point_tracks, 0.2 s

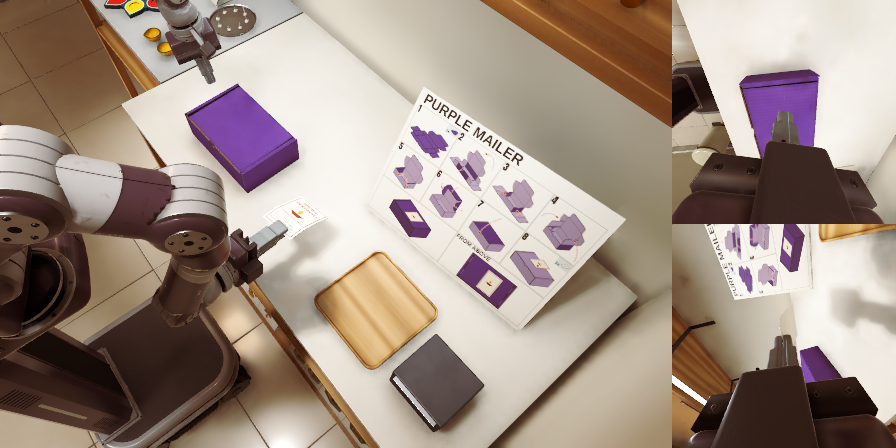R -108 11 880, 68 -52 52, -14 61 78, 0. L -286 -333 1049, 9 46 88, 90 -42 13, 0. Base. Camera 917, -1 -49 -87
0: (227.1, 265.2, 0.818)
1: (277.9, 225.9, 0.872)
2: (277.5, 232.2, 0.888)
10: (188.5, 30.7, 0.943)
11: (212.0, 73.1, 1.050)
12: (203.7, 76.4, 1.048)
base: (0.000, 0.000, 0.000)

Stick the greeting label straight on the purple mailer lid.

0: (220.6, 239.1, 0.838)
1: (270.0, 202.7, 0.896)
2: (269.5, 209.4, 0.912)
10: (191.5, 29.1, 0.943)
11: (215.6, 71.3, 1.050)
12: (207.3, 74.8, 1.048)
